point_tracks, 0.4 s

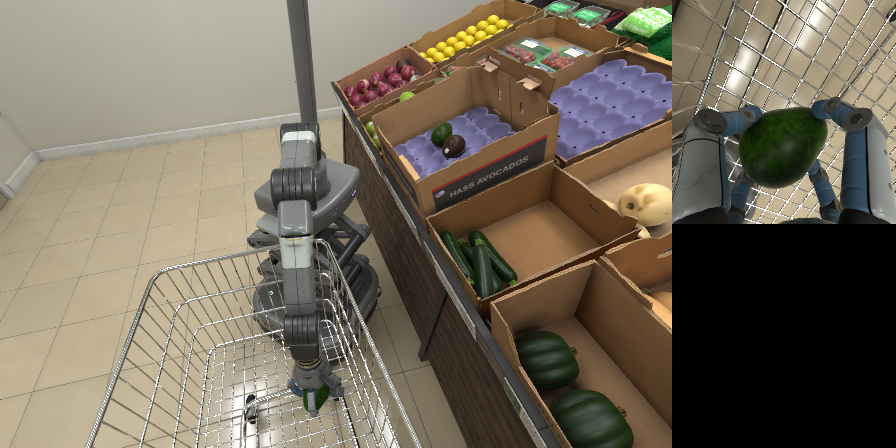R -48 395 753, 8 84 54, -100 6 5, 57, tips 0 -36 123, 42 0 123, 0 34 123, -42 0 123. Camera 907, -4 -71 -70
0: (308.5, 360.1, 0.688)
1: (331.1, 390.6, 0.751)
2: (298.5, 391.6, 0.755)
3: (0.000, -0.036, 0.123)
4: (0.042, 0.000, 0.123)
5: (0.000, 0.034, 0.123)
6: (-0.042, 0.000, 0.123)

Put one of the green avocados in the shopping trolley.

0: (311.1, 365.9, 0.708)
1: (330.0, 395.1, 0.771)
2: (304.2, 396.1, 0.774)
3: (0.000, -0.029, 0.121)
4: (0.031, 0.003, 0.121)
5: (-0.002, 0.020, 0.120)
6: (-0.028, 0.003, 0.120)
